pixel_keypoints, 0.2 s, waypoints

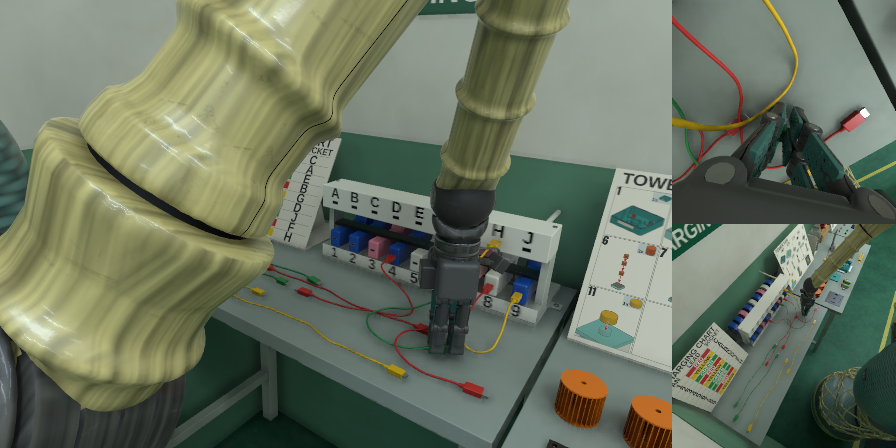R 171 179 711, -2 94 35, -6 34 -94, 8. Base. Camera 435, 2 -94 -34

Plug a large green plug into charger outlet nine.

R617572485607665494610680501
